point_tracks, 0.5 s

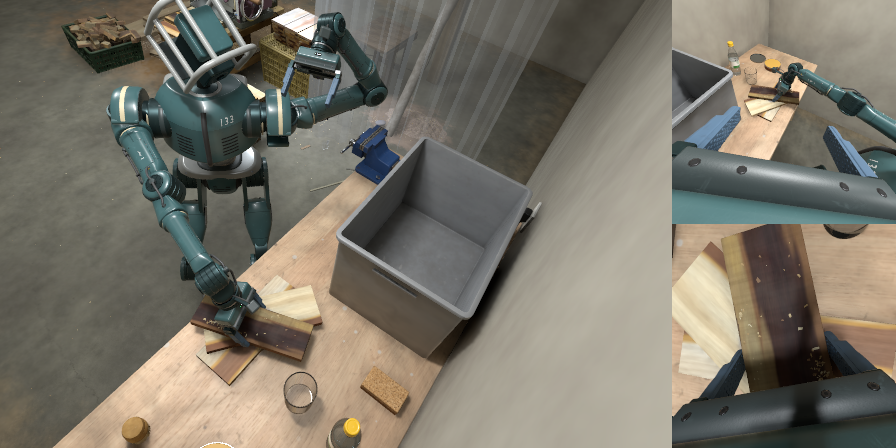R -221 265 1036, 30 67 68, -28 75 -60, 99. L -76 -328 1001, -31 94 -15, -95 -29 16, 110. Camera 1926, 12 -61 -78
0: (230.0, 298.9, 0.954)
1: (260.6, 303.5, 1.071)
2: (242.4, 343.8, 1.000)
10: (320.0, 54.4, 1.019)
11: (281.9, 89.6, 1.011)
12: (329.2, 101.4, 0.991)

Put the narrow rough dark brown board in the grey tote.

0: (225.2, 291.6, 0.935)
1: (256.4, 298.6, 1.049)
2: (239.6, 335.9, 0.984)
10: (324.1, 77.5, 1.007)
11: (287.7, 109.9, 0.990)
12: (320.6, 125.5, 0.993)
